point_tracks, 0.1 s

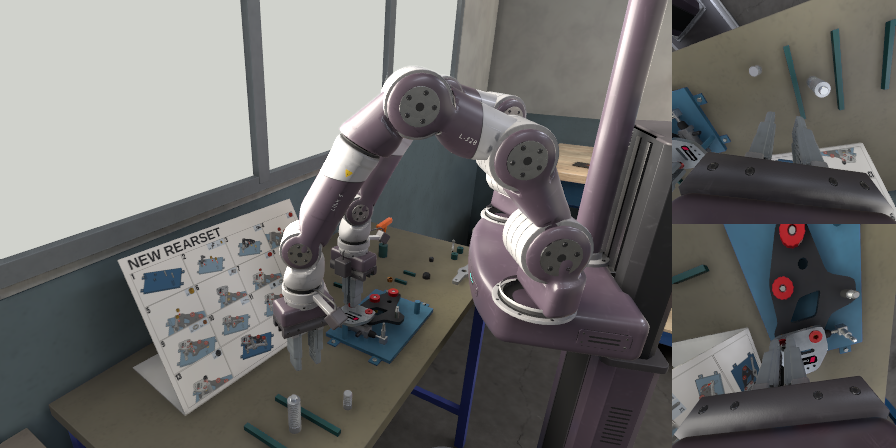R 37 171 993, -1 92 39, 75 26 -60, 9. L -54 238 774, 0 92 40, -88 19 -44, 27. Base. Camera 623, 0 -92 -39
0: (352.5, 250.9, 0.946)
1: (346.5, 295.5, 1.001)
2: (356.2, 300.1, 0.984)
10: (302.6, 299.2, 0.726)
11: (292.5, 360.5, 0.763)
12: (316.2, 352.1, 0.784)
base: (0.000, 0.000, 0.000)

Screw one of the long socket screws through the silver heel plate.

0: (352.5, 250.8, 0.946)
1: (349.8, 295.3, 1.002)
2: (353.0, 300.0, 0.984)
10: (302.7, 299.1, 0.726)
11: (292.6, 360.5, 0.763)
12: (316.3, 352.0, 0.784)
